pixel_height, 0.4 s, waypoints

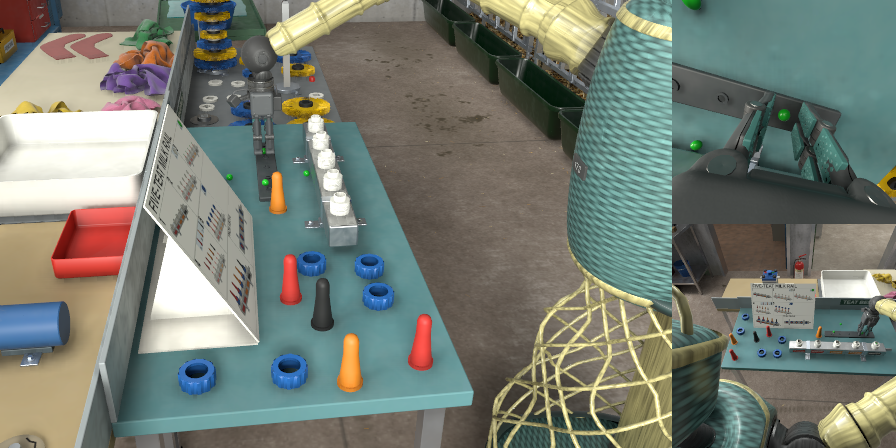R -174 678 1585, 1 100 0, -14 0 99, 34. Base. Camera 717, 1 50 87, 100 -2 0

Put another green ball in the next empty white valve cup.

R263144036500500500473
